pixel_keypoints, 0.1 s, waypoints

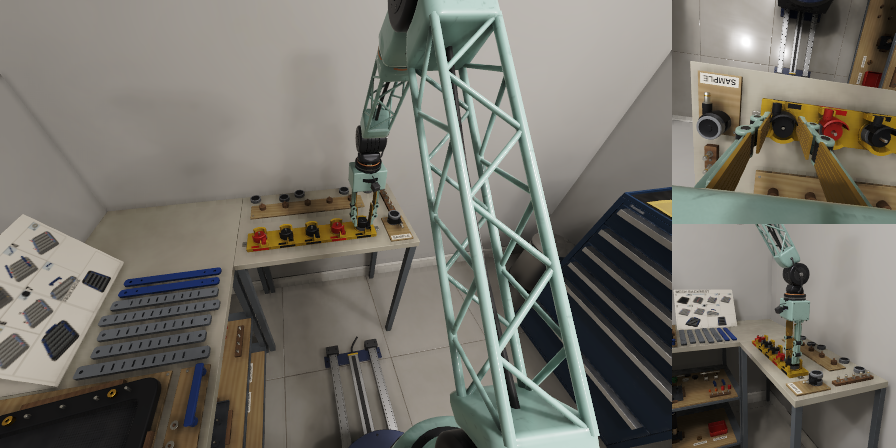R 110 -22 1063, 0 74 67, -99 11 -13, 51. Base. Camera 780, 0 -74 -68

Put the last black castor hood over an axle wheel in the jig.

R528458506532492506518495507 B500500500
